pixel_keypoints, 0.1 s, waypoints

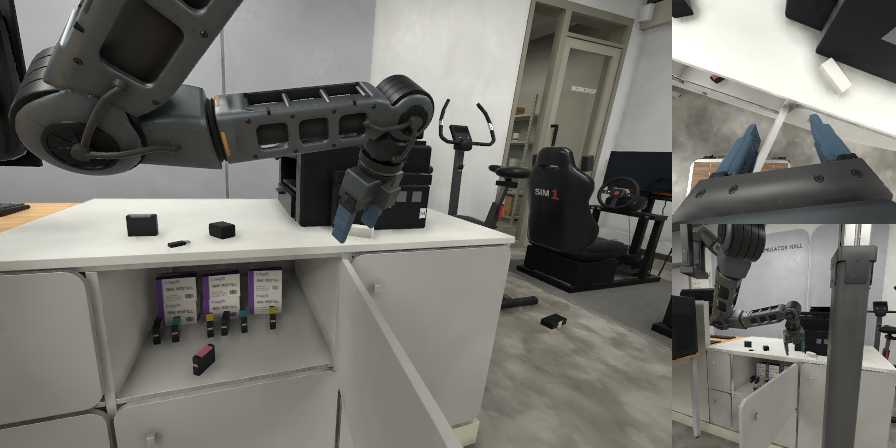R 35 4 555, -24 73 64, 70 -32 63, 70. Camera 480, 5 -97 -24

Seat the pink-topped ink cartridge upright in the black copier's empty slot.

R518442473480544430507517464
